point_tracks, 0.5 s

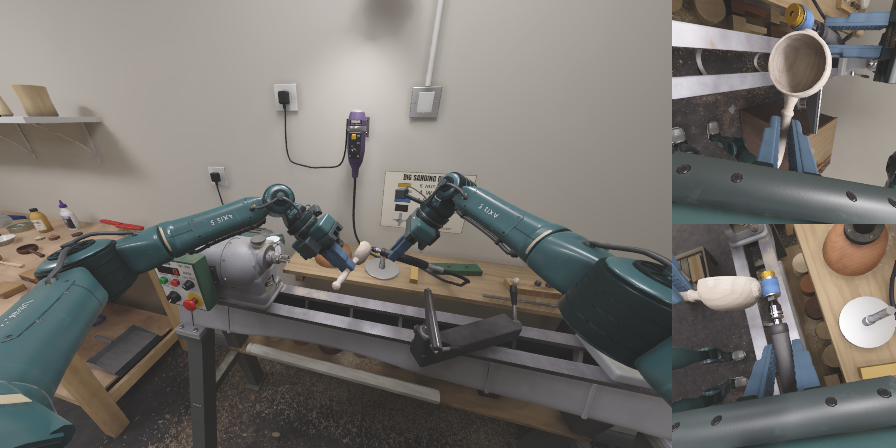R 150 75 578, -49 70 51, 31 -41 86, 20. L 25 95 506, 70 69 19, 62 -46 -64, 11. Base. Head 18 26. Camera 511, 0 -90 -43
0: (425.7, 219.0, 0.517)
1: (392.5, 256.4, 0.561)
2: (393.8, 248.3, 0.595)
10: (307.5, 229.0, 0.484)
11: (350.5, 262.8, 0.496)
12: (341.5, 267.5, 0.516)
base: (0.000, 0.000, 0.000)
head: (0.317, 0.448)

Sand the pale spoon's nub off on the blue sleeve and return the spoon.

0: (425.6, 218.7, 0.516)
1: (392.4, 254.0, 0.567)
2: (392.9, 250.0, 0.585)
10: (311.4, 222.0, 0.485)
11: (350.8, 259.6, 0.497)
12: (344.4, 263.5, 0.507)
